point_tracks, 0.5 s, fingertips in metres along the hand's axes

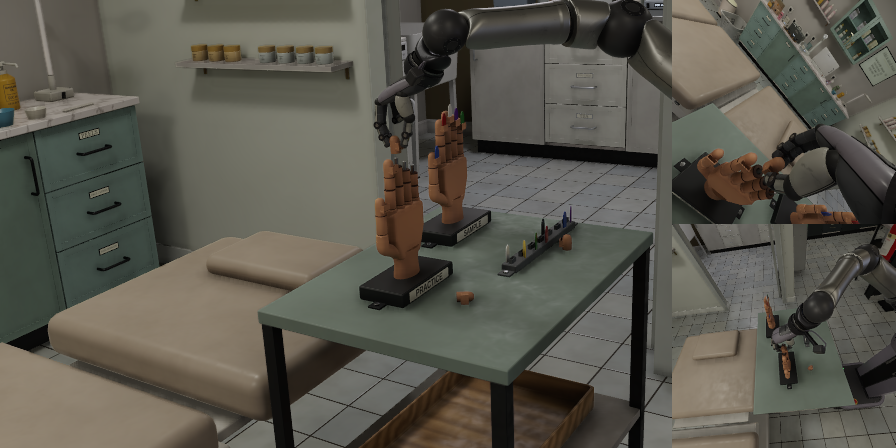R 100 -139 1471, 8 94 32, -76 -15 63, 15, tips 13 24 104, 20 52 105, 5 51 105, -8 36 47. Base. Camera 1468, -8 -95 -31
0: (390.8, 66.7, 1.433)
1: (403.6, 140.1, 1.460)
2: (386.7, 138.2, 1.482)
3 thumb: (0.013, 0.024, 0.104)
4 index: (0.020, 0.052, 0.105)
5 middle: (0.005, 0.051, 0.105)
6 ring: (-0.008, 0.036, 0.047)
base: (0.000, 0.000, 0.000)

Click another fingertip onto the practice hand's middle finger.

0: (394.4, 70.5, 1.439)
1: (400.1, 143.8, 1.469)
2: (389.9, 142.4, 1.481)
3 thumb: (0.015, 0.050, 0.094)
4 index: (0.018, 0.039, 0.100)
5 middle: (0.004, 0.037, 0.099)
